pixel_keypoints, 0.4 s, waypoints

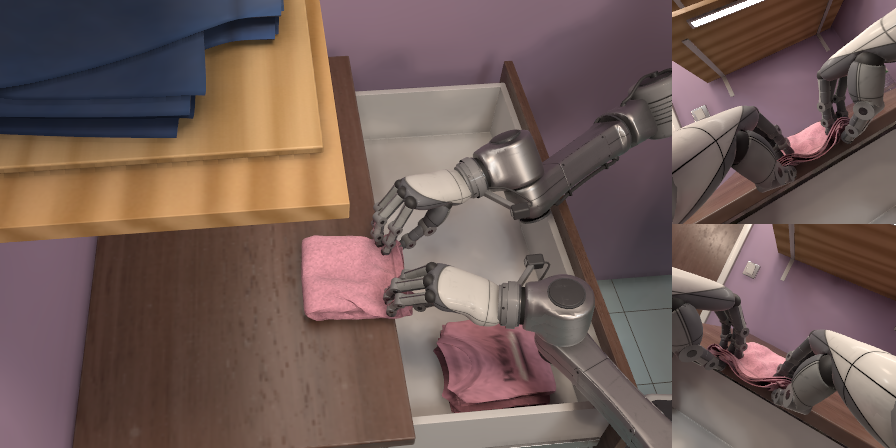R 85 31 1203, -55 75 38, -77 -26 -59, 10, tips 16 35 134, 26 59 136, 7 63 136, -11 58 132. L 95 109 1142, -71 28 65, 69 47 55, 13, tips 16 -33 134, 25 -62 136, 6 -63 136, -11 -61 132. Base. Camera 1150, 1 -63 -77

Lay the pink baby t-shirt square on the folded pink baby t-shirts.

R598440499556530496547525501t501504500i499492498m500491499r500493500 L628578498566611495557602501t501493500i500510499m500509499r500508500 B500500500
